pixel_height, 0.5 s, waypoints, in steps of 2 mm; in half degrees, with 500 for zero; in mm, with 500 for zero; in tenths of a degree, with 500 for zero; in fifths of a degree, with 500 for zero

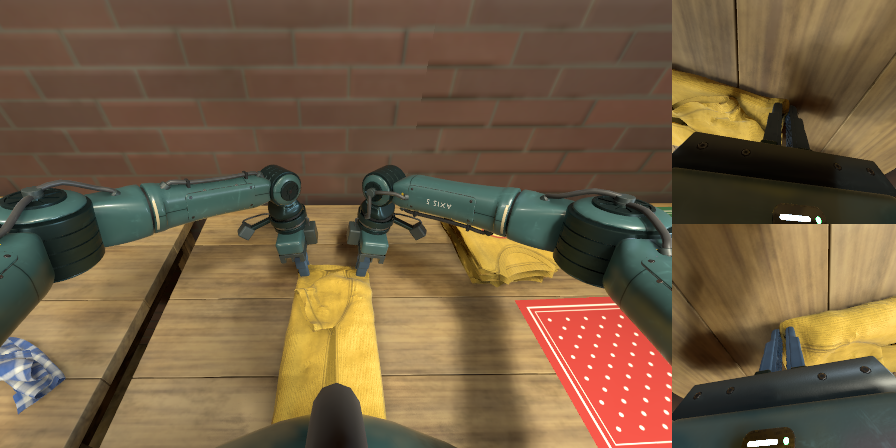R 54 506 421, -14 99 -7, 1 -6 -100, 7. L -68 506 421, 15 99 -7, 0 7 100, 8. Base. Head 0 42. Camera 1343, 0 67 74, 100 0 0

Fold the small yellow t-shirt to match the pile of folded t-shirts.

R361266423501500499501 L302266424501500500501 B500500500 E500501
